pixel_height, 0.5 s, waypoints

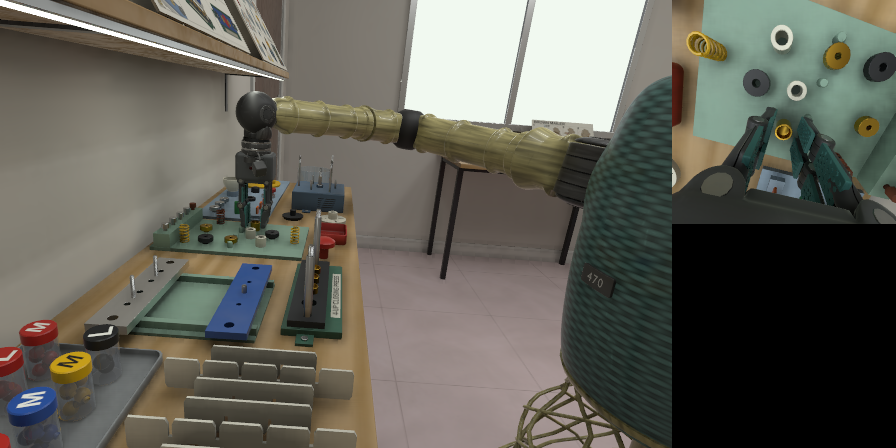R -164 276 885, 0 100 0, -100 0 1, 30. Base. Camera 315, 2 30 95, 100 -7 0

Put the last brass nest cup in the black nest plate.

R254216040500500500484
